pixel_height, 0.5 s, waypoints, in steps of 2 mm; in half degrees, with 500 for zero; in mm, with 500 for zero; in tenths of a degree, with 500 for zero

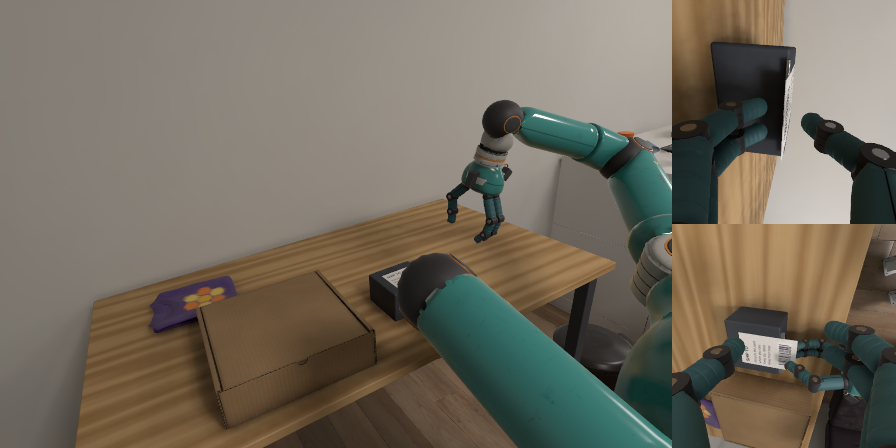R 259 358 773, -20 97 11, 54 21 -82, 66, tips 0 -42 146, 12 41 147, -12 41 147. L 155 487 714, -49 11 86, -6 -99 10, 28, tips 0 23 145, 12 -22 147, -12 -22 146. Base. Camera 1362, -3 39 92, 100 9 0

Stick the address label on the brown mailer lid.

R466225502500500500499t500500500i500500500m500500500 L423292437500500500498t500498500i500503500m500501500 B500500500
